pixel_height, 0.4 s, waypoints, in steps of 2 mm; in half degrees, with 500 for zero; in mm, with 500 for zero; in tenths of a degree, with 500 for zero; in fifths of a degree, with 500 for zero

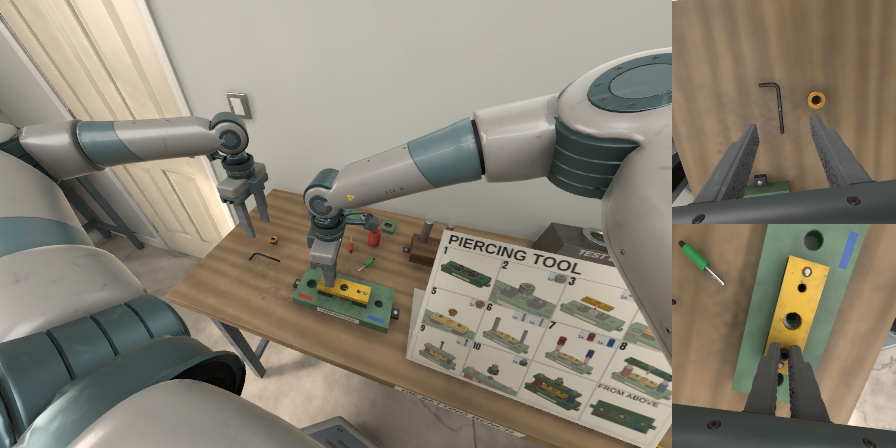R -14 482 332, 0 100 0, -20 0 -98, 12. L -223 428 476, 0 100 0, 32 0 95, 60. Base. Head 31 41. Camera 1418, 0 66 75, 100 0 0

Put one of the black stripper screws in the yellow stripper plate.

R329278467501617500489 L257224495501500500500 B500500500
